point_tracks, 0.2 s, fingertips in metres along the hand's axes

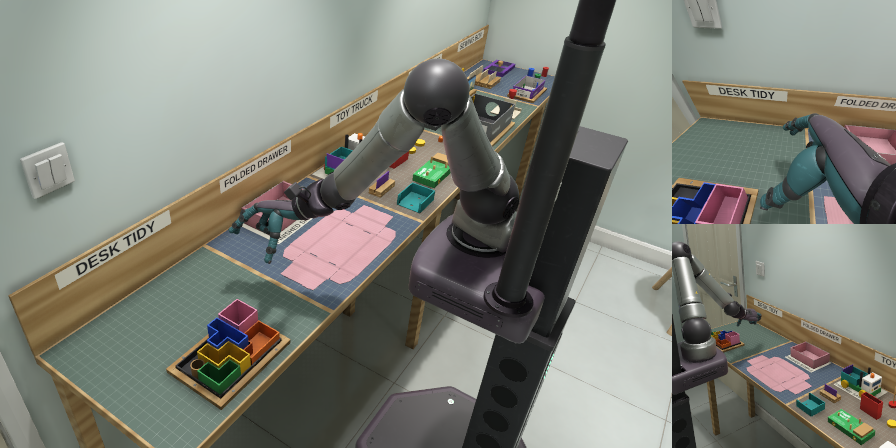R -186 42 1209, -51 84 18, -69 -53 49, 96, tips 15 -12 123, 24 106 124, 6 107 125, -10 40 66, -22 40 58. Base. Camera 916, 4 -81 -58
0: (277.6, 195.9, 1.187)
1: (267.3, 256.8, 1.181)
2: (234.7, 227.9, 1.237)
3 thumb: (0.015, -0.012, 0.123)
4 index: (0.024, 0.106, 0.124)
5 middle: (0.006, 0.107, 0.125)
6 ring: (-0.010, 0.040, 0.066)
7 little: (-0.022, 0.040, 0.058)
base: (0.000, 0.000, 0.000)

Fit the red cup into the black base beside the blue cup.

0: (291.0, 179.1, 1.230)
1: (273.2, 235.1, 1.244)
2: (250.3, 200.9, 1.302)
6 ring: (-0.010, 0.040, 0.065)
7 little: (-0.021, 0.040, 0.059)
